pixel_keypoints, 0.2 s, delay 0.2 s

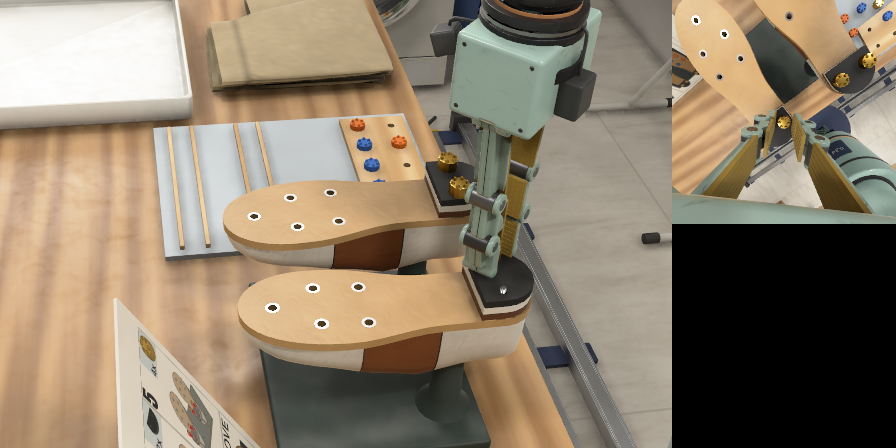R 153 17 1064, -5 78 62, 57 -49 66, 29. Base. Camera 1737, 5 -78 -62

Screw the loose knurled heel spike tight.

R673372501658547497650501503 B500500500
